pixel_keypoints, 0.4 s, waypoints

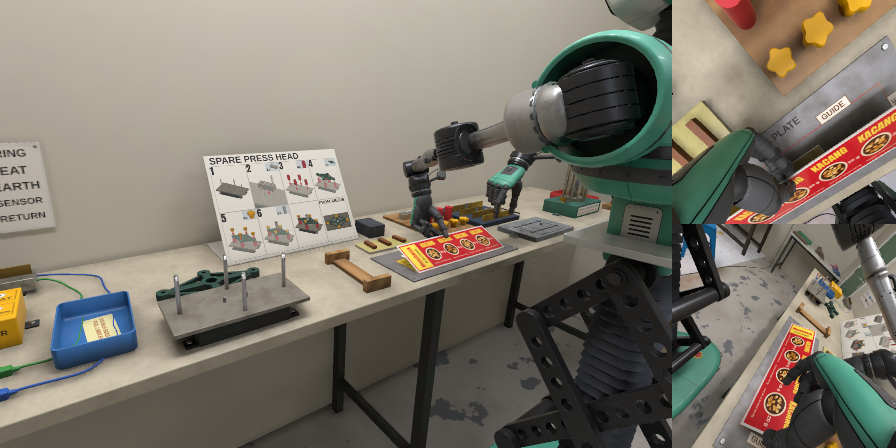R 491 -35 1151, -3 95 31, -83 15 -54, 40, tips 15 9 125, 15 84 126, 6 43 74, -10 40 66, -22 39 60. L 314 38 1149, 47 69 -55, 29 -71 -64, 0, tips 15 -38 123, 24 -49 125, 7 -49 124, -10 -43 56, -22 -42 51. Base. Camera 424, 3 -95 -31

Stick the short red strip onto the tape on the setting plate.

R653430459652492459640495462t500500500i500500500m500500500r500500500l500500500 L583477498607516501602525507t502485494i498506497m499504498r500500500l500500500 B500500500
